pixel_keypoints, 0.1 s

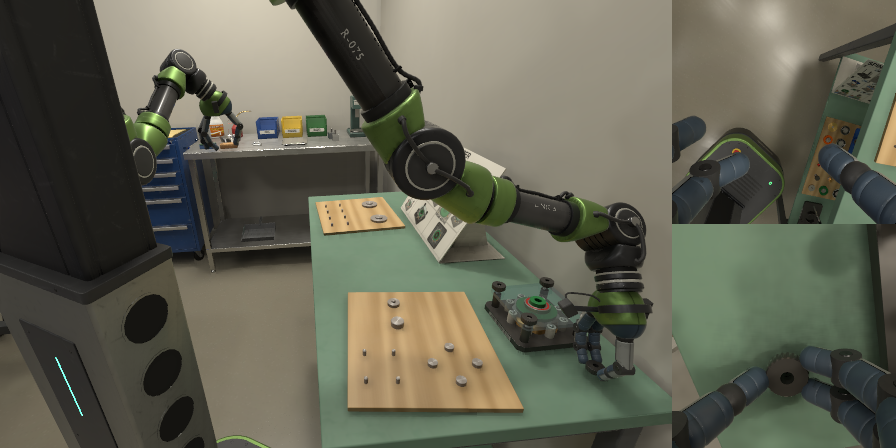R 450 241 613, 3 91 41, 5 -41 91, 20, tips 0 -18 145, 12 19 147, -12 18 147. L -343 -253 1102, 8 83 56, 95 -23 20, 57, tips 0 31 145, 12 -57 147, -12 -29 147. Base. Camera 515, -3 -91 -41

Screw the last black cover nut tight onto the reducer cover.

R783595487767691498757675477t500509497i500494498m500492498 L379319500402374500377380500t500500500i500500500m500499500 B500500500
